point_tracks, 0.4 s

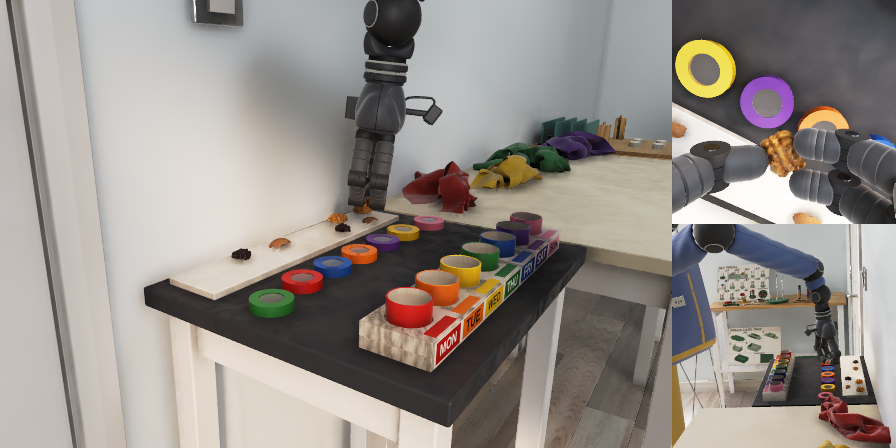R 49 -31 822, -10 95 30, -17 28 -94, 15, tips 0 -22 158, 15 16 161, -15 15 160. Camera 274, 1 -96 -28
0: (378.3, 122.1, 0.786)
1: (369.3, 199.7, 0.839)
2: (366.7, 205.5, 0.806)
3: (0.000, -0.022, 0.158)
4: (0.015, 0.016, 0.161)
5: (-0.015, 0.015, 0.160)

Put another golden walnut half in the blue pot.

0: (443.6, 127.0, 0.741)
1: (432.4, 210.6, 0.785)
2: (432.4, 214.3, 0.766)
3: (0.000, -0.019, 0.157)
4: (0.015, 0.012, 0.159)
5: (-0.015, 0.013, 0.159)
